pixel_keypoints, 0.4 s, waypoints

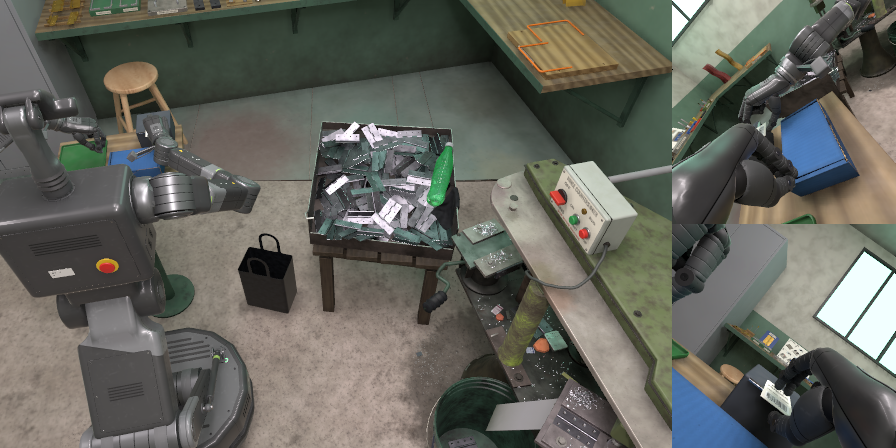R -637 -319 1800, -28 1 96, -31 -95 -9, 26, tips 15 26 124, 24 67 125, 7 68 126, -10 40 66, -21 39 60. L -785 -249 1713, 18 61 77, -92 38 -8, 0, tips 15 -42 124, 23 -49 125, 6 -49 125, -10 -40 60, -21 -39 54. Base. Camera 2017, -2 -67 -74

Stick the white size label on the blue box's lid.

R315352500319369500315354500t500505500i500495500m500494500r500500500l501500499 L243345500260389500268384500t501488496i498505498m500505498r499498497l500498497 B500500500
